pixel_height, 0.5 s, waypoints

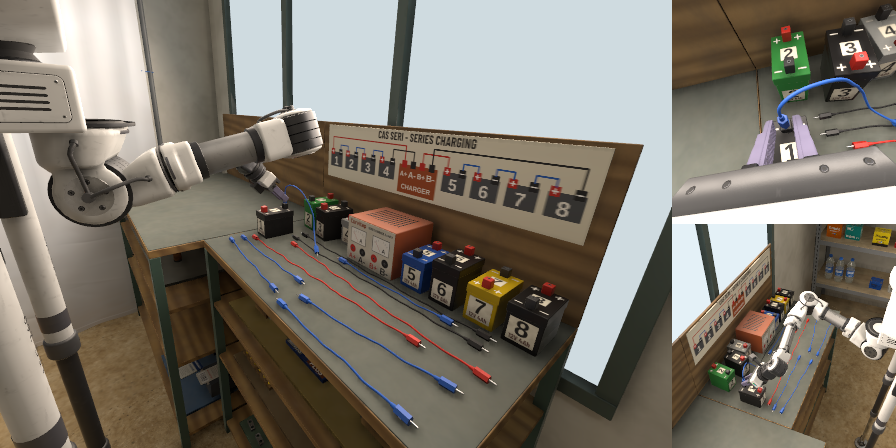R -177 281 1051, 54 71 45, 64 1 -77, 25. Base. Camera 410, 1 33 94, 100 -4 0

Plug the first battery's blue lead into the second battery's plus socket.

R275187171492487508500 B500500500
